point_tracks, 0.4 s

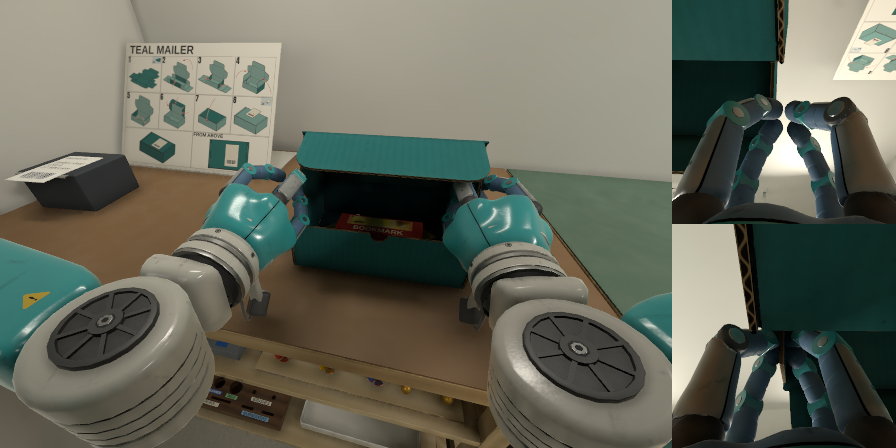R 162 -39 305, 19 -59 78, -70 -64 -31, 2, tips 0 -8 122, 6 0 123, 0 7 121, -7 0 124. L -59 -46 311, 23 -56 79, -68 48 55, 8, tips 0 10 121, 11 0 123, 0 -11 123, -13 0 122. Base. Head 13 34. Camera 257, 0 -83 -56
0: (504.7, 261.6, 0.211)
1: (477.3, 195.9, 0.309)
2: (467.0, 183.1, 0.302)
3: (0.000, -0.008, 0.122)
4: (0.006, 0.000, 0.123)
5: (0.000, 0.007, 0.121)
6: (-0.007, 0.000, 0.124)
10: (230.9, 249.5, 0.216)
11: (279.5, 191.3, 0.318)
12: (293.0, 178.2, 0.303)
13: (0.000, 0.010, 0.121)
14: (0.011, 0.000, 0.123)
15: (0.000, -0.011, 0.123)
16: (-0.013, 0.000, 0.122)
base: (0.000, 0.000, 0.000)
head: (0.220, 0.599)

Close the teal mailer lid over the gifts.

0: (503.3, 261.8, 0.213)
1: (477.2, 196.7, 0.310)
2: (467.8, 185.2, 0.304)
3: (-0.001, 0.010, 0.109)
4: (-0.028, 0.000, 0.088)
5: (-0.003, -0.020, 0.099)
6: (0.030, 0.000, 0.089)
10: (168.7, 167.3, 0.222)
11: (240.9, 163.6, 0.338)
12: (256.0, 143.8, 0.323)
13: (0.000, 0.015, 0.123)
14: (0.015, 0.000, 0.123)
15: (0.000, -0.015, 0.123)
16: (-0.015, 0.000, 0.123)
